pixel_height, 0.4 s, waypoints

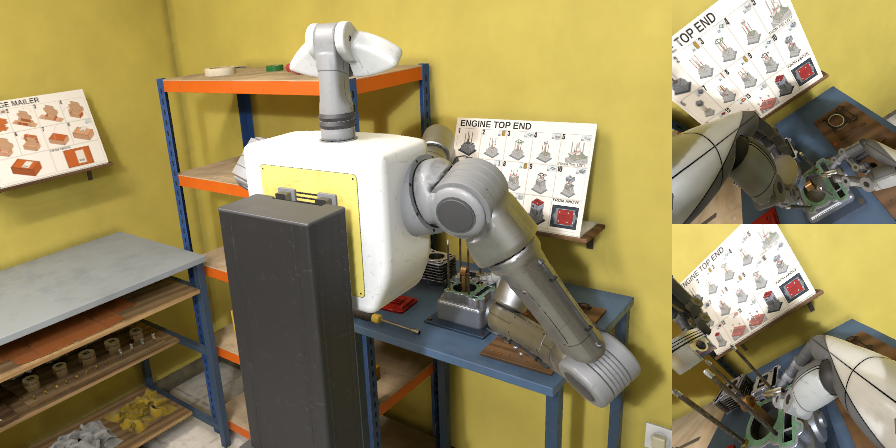R 339 674 1523, -49 38 79, 85 0 53, 1, tips 17 38 134, 17 62 135, 7 48 68, -12 47 61. L 297 531 1571, -3 99 -13, -65 -12 -75, 43, tips 13 -18 134, 25 -74 136, 6 -80 135, -11 -74 132. Base. Camera 817, -2 31 95, 100 8 0

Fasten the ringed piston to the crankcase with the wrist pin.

R487276143500500500501t498510497i502490496r500500500 L467243220501501498485t499473494i498514496m500509498r500506498 B500500500
